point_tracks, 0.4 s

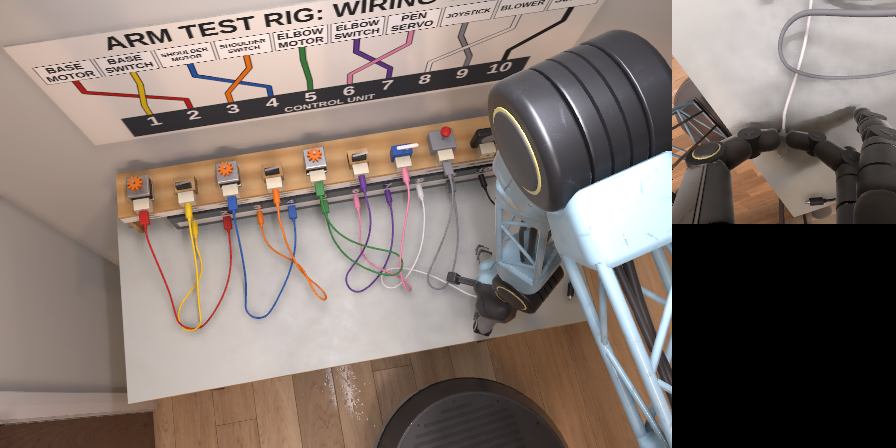R 305 153 1133, 2 24 97, 30 -93 23, 4, tips 0 -16 157, 30 99 175, 0 12 159, -30 97 175. Base. Camera 1157, 0 -30 -96
0: (499.1, 290.3, 1.017)
1: (481.9, 303.3, 1.130)
2: (484.7, 291.9, 1.136)
3: (0.000, -0.016, 0.157)
4: (0.030, 0.099, 0.175)
5: (0.000, 0.012, 0.159)
6: (-0.030, 0.097, 0.175)
base: (0.000, 0.000, 0.000)

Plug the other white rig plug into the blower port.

0: (499.4, 291.2, 1.016)
1: (482.2, 303.5, 1.130)
2: (484.3, 294.1, 1.135)
3: (0.000, -0.003, 0.150)
4: (0.030, 0.095, 0.177)
5: (0.000, -0.008, 0.146)
6: (-0.030, 0.095, 0.176)
